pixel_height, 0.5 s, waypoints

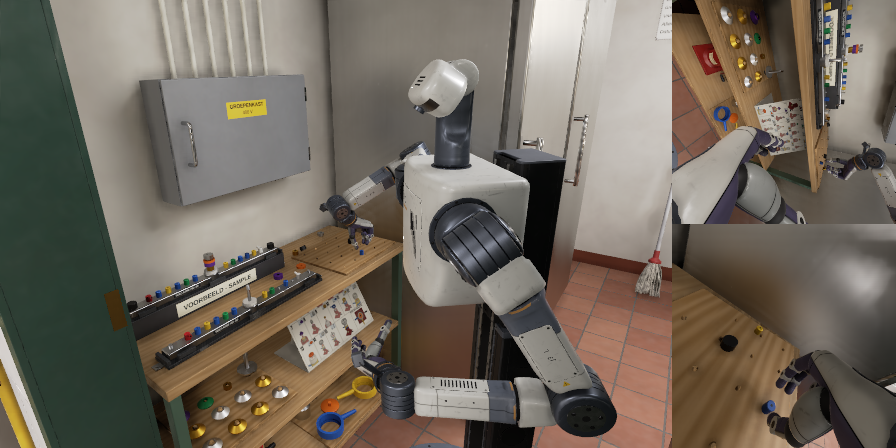R 69 605 1435, 8 99 8, 71 -12 69, 32, tips 16 23 124, 24 71 125, 6 71 125, -10 40 66, -21 39 59. L 63 609 859, 23 -26 94, 67 -66 -34, 96, tips 15 12 123, 21 -106 124, 4 -106 125, -13 -107 122, -28 -104 102. Base. Camera 662, -2 34 94, 100 4 0

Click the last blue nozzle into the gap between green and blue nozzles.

R360248035500500500490t499504501i500493500m500494501r500500500l500500500 L370332053 B500500500
